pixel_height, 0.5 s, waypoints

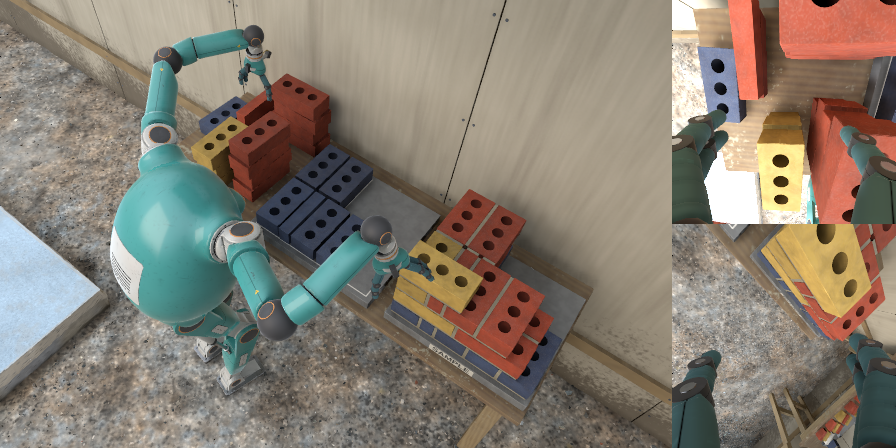R 213 1237 728, 36 93 -3, 91 -35 23, 126, tips 0 -75 146, 12 74 147, -12 74 147. L -250 1398 1659, -4 100 3, 77 5 -64, 117, tips 0 68 146, 12 -66 147, -12 -66 146. Base. Camera 1704, 3 80 59, 100 -4 0

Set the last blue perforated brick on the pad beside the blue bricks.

R401283467 L228092199500502501499t500500500i500499500m500500501 B500500500
